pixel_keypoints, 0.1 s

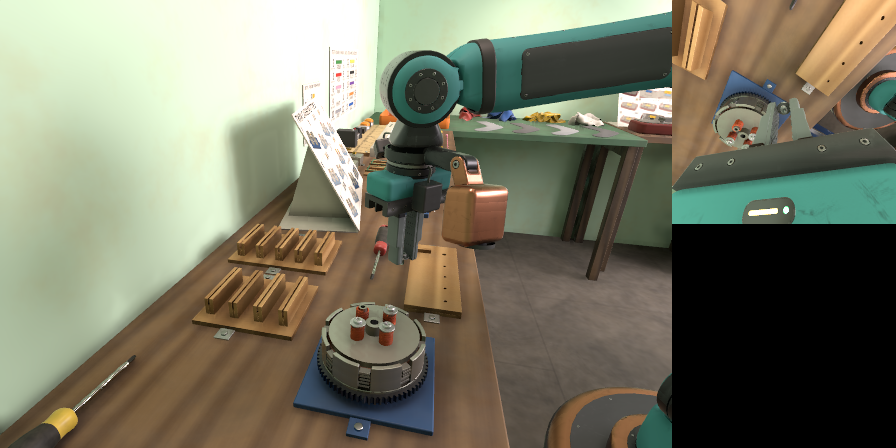R 96 41 567, -1 92 39, 84 -20 50, 17. Camera 371, 1 -92 -39

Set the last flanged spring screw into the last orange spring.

R557421425548554433553545430
